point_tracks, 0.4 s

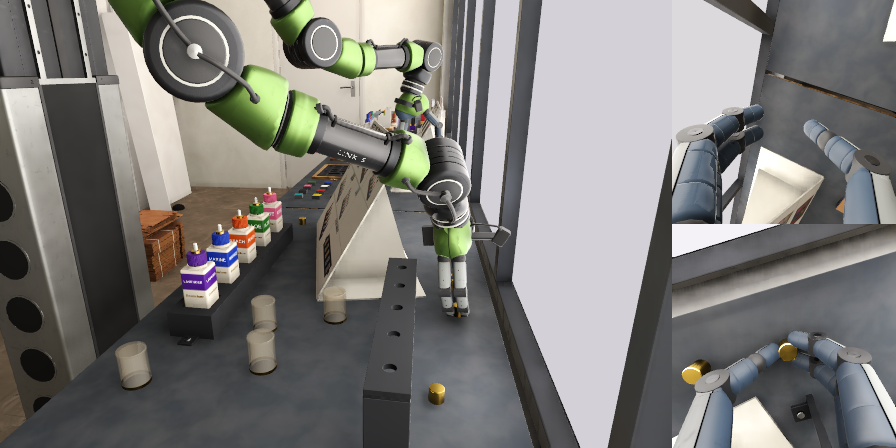R 198 130 738, 13 97 20, -36 24 -90, 7, tips 0 -12 144, 12 12 146, -12 13 145. L 243 -212 1243, 36 91 23, -93 34 12, 40, tips 0 29 146, 12 -28 147, -12 -28 147. Base. Camera 377, -2 -95 -32
0: (451.3, 231.5, 0.713)
1: (458.0, 299.8, 0.750)
2: (456.0, 306.5, 0.725)
3: (0.000, -0.012, 0.144)
4: (0.012, 0.012, 0.146)
5: (-0.012, 0.013, 0.145)
10: (410.1, 103.1, 1.216)
11: (413.7, 149.4, 1.247)
12: (434.7, 141.6, 1.240)
13: (0.000, 0.029, 0.146)
14: (0.012, -0.028, 0.147)
15: (-0.012, -0.028, 0.147)
base: (0.000, 0.000, 0.000)

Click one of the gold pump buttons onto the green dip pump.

0: (447.4, 189.6, 0.668)
1: (451.3, 263.9, 0.708)
2: (451.0, 268.6, 0.689)
3: (0.000, 0.003, 0.137)
4: (0.012, 0.000, 0.140)
5: (-0.012, 0.000, 0.140)
10: (410.0, 103.1, 1.216)
11: (413.6, 149.4, 1.247)
12: (434.7, 141.5, 1.240)
13: (0.000, 0.029, 0.145)
14: (0.012, -0.029, 0.147)
